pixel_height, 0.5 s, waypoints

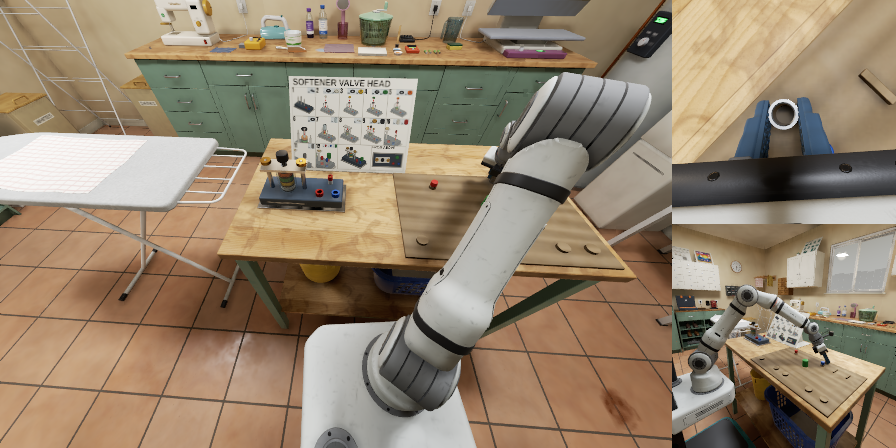R 553 495 616, 36 86 35, 71 -1 -71, 23. Base. Camera 527, 0 77 63, 100 0 0

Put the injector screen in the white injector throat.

R496171057500498500478 B500500500
